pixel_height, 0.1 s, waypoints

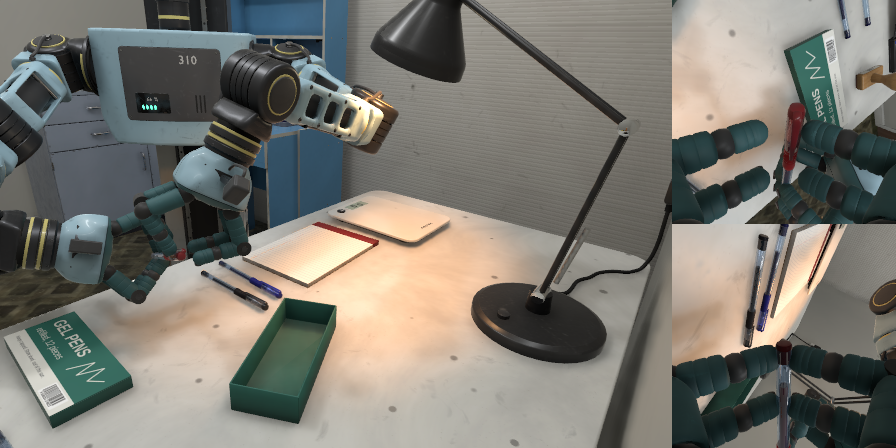R -209 264 513, 83 32 45, 6 -86 50, 3, tips 19 -9 108, 19 9 107, -19 9 107, -19 -9 108. L -178 230 442, -43 86 -26, -79 -50 -37, 19, tips 19 18 109, 19 -17 109, -19 -17 109, -19 18 109. Camera 341, 1 38 93, 100 -3 0

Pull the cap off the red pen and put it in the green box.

R174256078500500501497t500506496i500490493m500490491r500511492 L172260110500500500501t500500500i500501500m500500500r500499500
